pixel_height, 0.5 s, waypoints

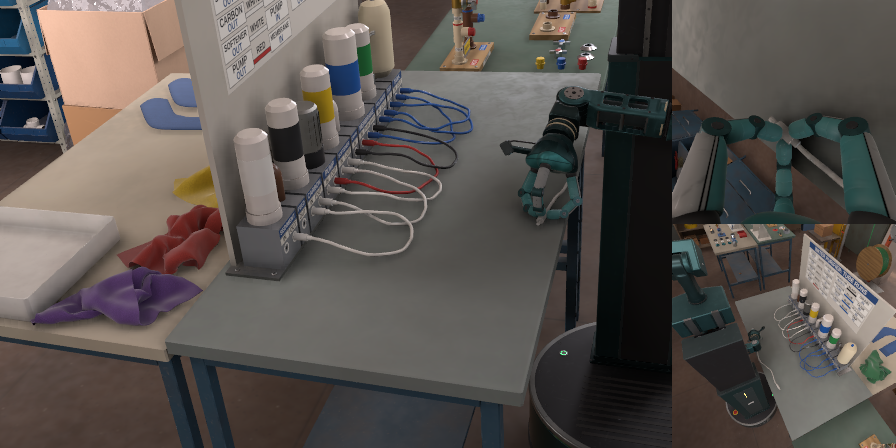R 294 842 1394, -28 82 -49, 41 57 71, 12, tips 0 -11 134, 13 8 136, -14 8 136. Base. Camera 850, -6 50 86, 99 12 0

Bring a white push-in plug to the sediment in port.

R541194060499500500488t500502500i490495493m510495494 B500500500
